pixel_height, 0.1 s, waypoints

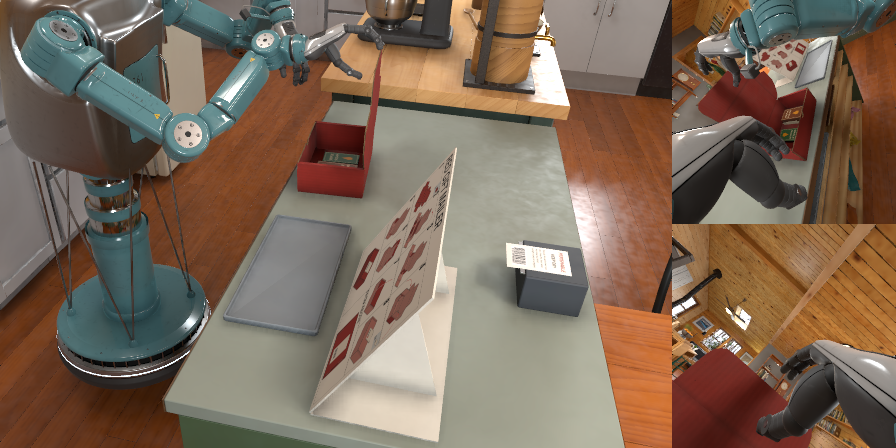R 88 442 1323, 86 49 -13, 49 -87 -7, 69, tips 15 5 124, 21 89 126, 4 89 125. L -97 567 1532, 0 100 0, -60 0 80, 49, tips 15 -14 125, 21 -79 125, 4 -79 125. Base. Camera 739, 2 56 83, 100 -4 0

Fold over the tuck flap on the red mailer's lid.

R374065283499500491501t500500500i500500500m500500500 L290076172499500501501t500500499i500500500m500500500 B500500500
